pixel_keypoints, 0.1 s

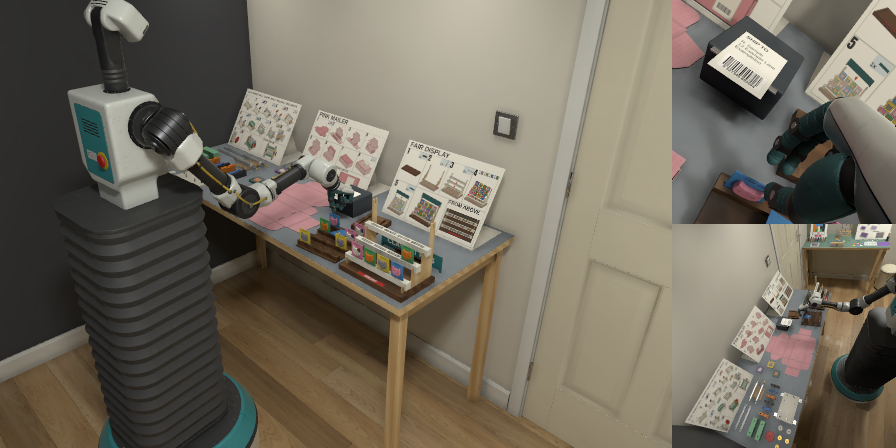R 3 -60 2030, -7 81 58, 66 -40 64, 13, tips 15 33 124, 24 62 126, 7 61 126, -10 40 65, -22 41 57. Base. Camera 1798, 0 -88 -47

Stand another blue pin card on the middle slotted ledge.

R500434504494480503502473506t500499500i499500499m500501500r500500501l500500500 B500500500
